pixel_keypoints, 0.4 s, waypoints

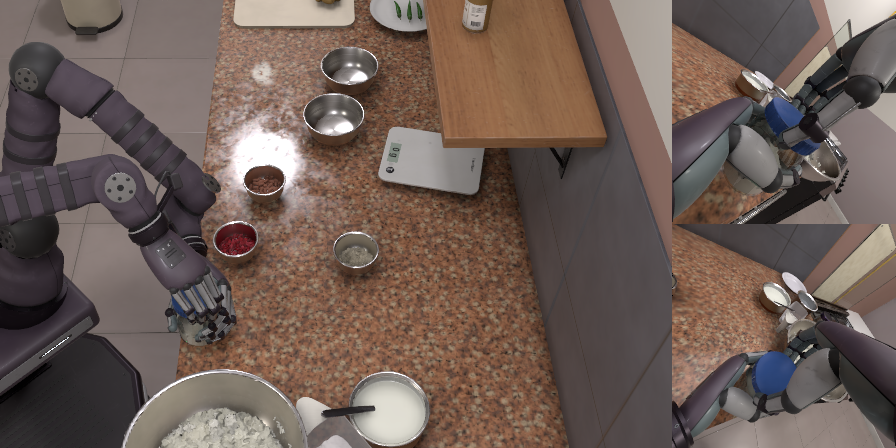R -244 123 1365, -1 63 77, 77 50 -40, 67, tips 30 3 140, 17 86 140, 2 84 140, -13 78 136, -27 84 121. L -256 182 1385, -25 84 -47, -97 -19 18, 35, tips 16 -15 138, 21 -70 139, 4 -61 141, -12 -75 135, -28 -86 120. Camera 1302, 1 -63 -78

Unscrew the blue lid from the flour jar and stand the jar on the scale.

R348540500340593494376613507t475542492i504473496m503488497r500498500l500500500 L375567499341652499361660500t496471495i500512498m500518492r500511497l500506500
